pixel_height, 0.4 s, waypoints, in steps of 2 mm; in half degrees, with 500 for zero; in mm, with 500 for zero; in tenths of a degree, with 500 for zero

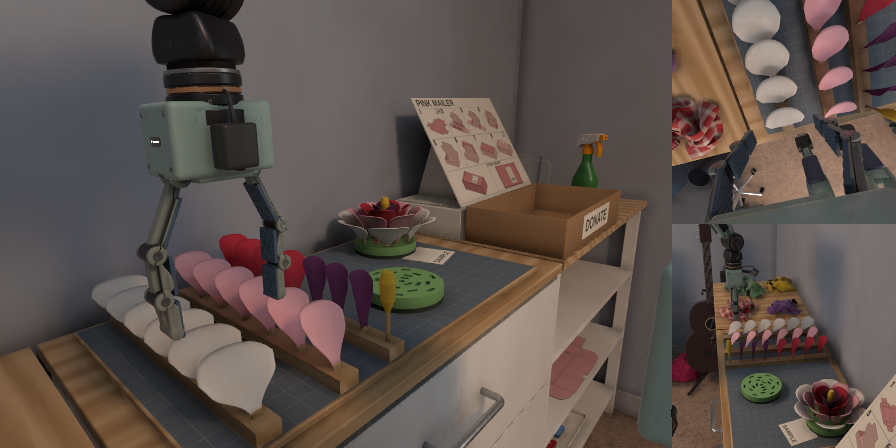R -110 169 386, 0 100 0, 71 0 71, 98. Base. Camera 1108, -1 25 97, 100 3 0

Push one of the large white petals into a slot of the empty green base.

R231354440 B500500500
